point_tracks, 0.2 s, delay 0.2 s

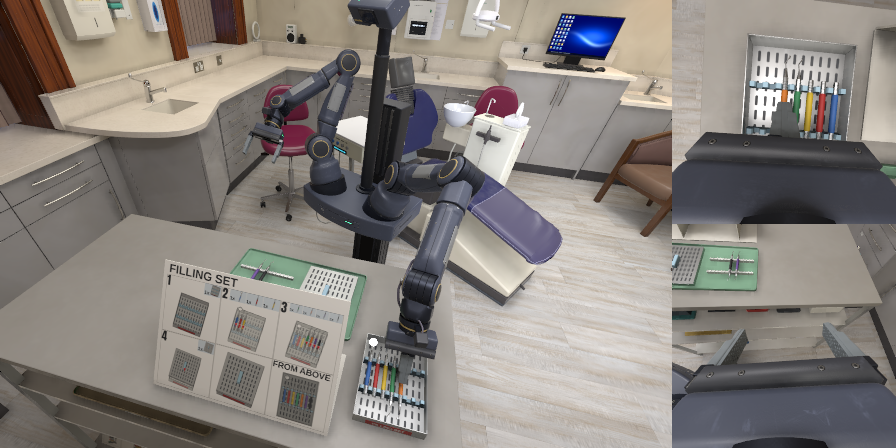R -297 -267 1208, -33 92 -20, -94 -32 9, 110. L 158 360 733, -15 97 17, -97 -17 16, 0. Base. Camera 758, 5 -80 -60
0: (269.9, 127.7, 1.232)
1: (274.1, 159.4, 1.202)
2: (243.2, 149.5, 1.214)
10: (411.5, 328.9, 0.712)
11: (397.6, 374.5, 0.734)
12: (406.1, 376.6, 0.731)
base: (0.000, 0.000, 0.000)

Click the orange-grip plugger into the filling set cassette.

0: (270.0, 127.6, 1.233)
1: (274.2, 159.2, 1.203)
2: (243.3, 149.3, 1.215)
10: (409.8, 332.0, 0.722)
11: (396.2, 376.9, 0.744)
12: (404.6, 379.1, 0.741)
